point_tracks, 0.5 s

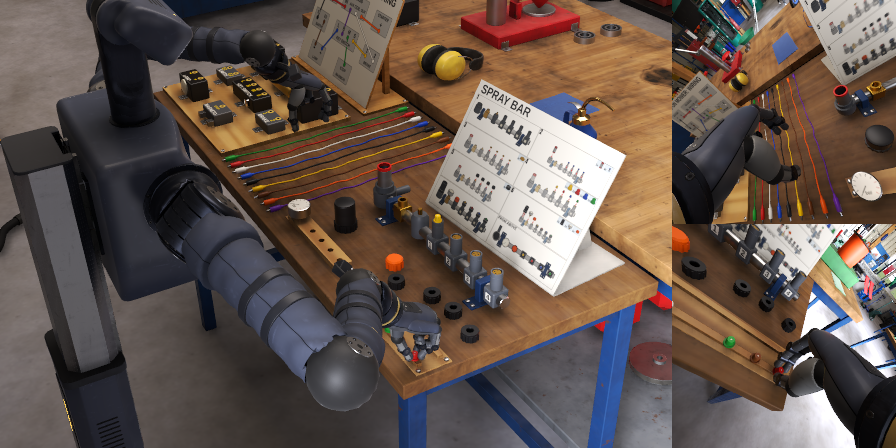R 140 227 1642, 9 82 56, 89 -33 33, 6, tips 15 35 124, 24 56 126, 7 55 126, -9 41 62, -21 39 57. L -57 -227 2033, 5 83 55, -79 37 -48, 60, tips 15 -9 124, 24 -84 125, 6 -85 126, -10 -40 66, -21 -39 60. Base. Camera 1985, -5 -83 -55
0: (410.9, 298.3, 1.574)
1: (407.8, 353.5, 1.637)
2: (420.1, 348.1, 1.646)
3: (0.015, 0.035, 0.124)
4: (0.024, 0.056, 0.126)
5: (0.007, 0.055, 0.126)
6: (-0.009, 0.041, 0.062)
7: (-0.021, 0.039, 0.057)
10: (305.1, 68.9, 1.967)
11: (293.9, 125.3, 2.013)
12: (323.5, 113.8, 2.052)
13: (0.015, -0.009, 0.124)
14: (0.024, -0.084, 0.125)
15: (0.006, -0.085, 0.126)
16: (-0.010, -0.040, 0.066)
17: (-0.021, -0.039, 0.060)
base: (0.000, 0.000, 0.000)

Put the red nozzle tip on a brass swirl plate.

0: (417.0, 275.6, 1.582)
1: (415.0, 330.8, 1.646)
2: (423.8, 326.0, 1.654)
3: (0.016, 0.039, 0.123)
4: (0.023, 0.053, 0.125)
5: (0.006, 0.053, 0.124)
6: (-0.010, 0.041, 0.061)
7: (-0.021, 0.040, 0.055)
10: (305.0, 68.9, 1.967)
11: (294.0, 125.2, 2.013)
12: (323.5, 113.8, 2.052)
15: (0.006, -0.085, 0.125)
17: (-0.022, -0.039, 0.059)
